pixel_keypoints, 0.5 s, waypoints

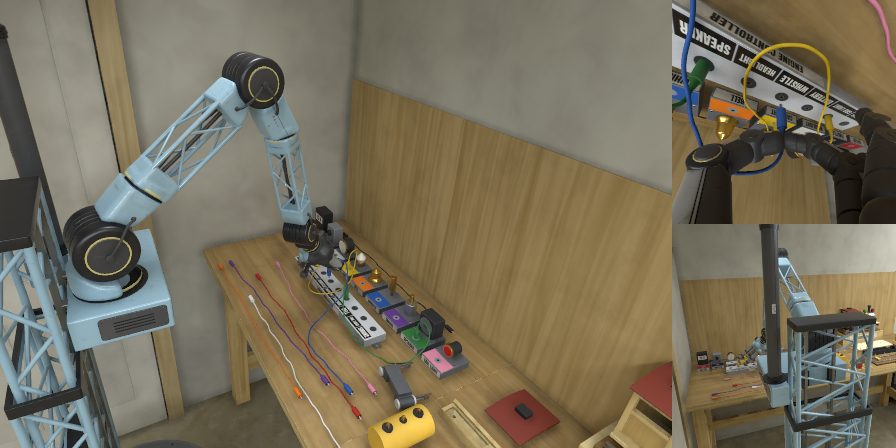R -28 144 1558, 28 45 85, -86 -28 43, 0, tips 0 -11 159, 30 95 176, 0 7 162, -30 108 170. Base. Camera 973, 5 -88 -47

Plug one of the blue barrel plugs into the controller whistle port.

R480539500493561500489558500t500513491i500494503m500478485r500497502 B500500500
